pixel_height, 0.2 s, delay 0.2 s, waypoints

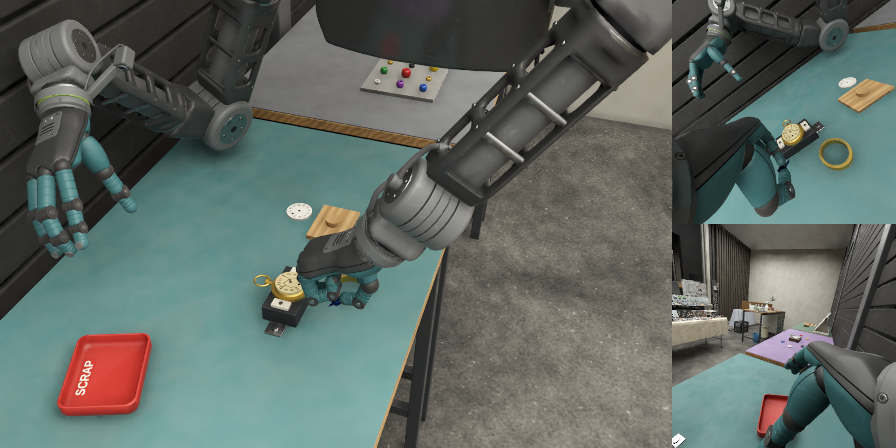R -271 494 614, 41 84 -35, -22 -28 -93, 96, tips 15 -12 123, 21 106 124, 4 106 125, -13 107 122. L -2 607 590, 1 100 0, 94 0 -35, 1, tips 18 -35 107, 18 -57 108, 7 -45 63, -10 -43 55. Base. Camera 660, 0 63 78, 100 0 0

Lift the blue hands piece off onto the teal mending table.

R103220166 L348339003500501501499t500485490i504517488m500500500r500500500
